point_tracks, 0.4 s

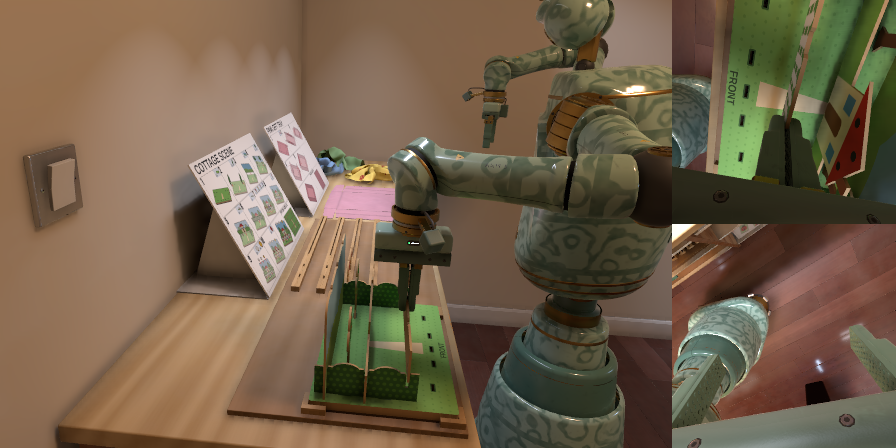R 478 -259 1523, -3 95 32, 39 -29 88, 110. L 110 121 756, -4 95 32, -99 -7 9, 2. Base. Camera 461, 3 -95 -32
0: (492.6, 100.9, 1.485)
1: (485.1, 143.3, 1.466)
2: (489.9, 137.6, 1.580)
10: (412.8, 227.9, 0.717)
11: (398.9, 300.2, 0.757)
12: (413.3, 301.3, 0.755)
base: (0.000, 0.000, 0.000)

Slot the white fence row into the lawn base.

0: (492.4, 101.0, 1.485)
1: (485.0, 143.3, 1.466)
2: (489.8, 137.6, 1.580)
10: (411.0, 247.8, 0.726)
11: (398.0, 318.3, 0.766)
12: (410.8, 319.3, 0.764)
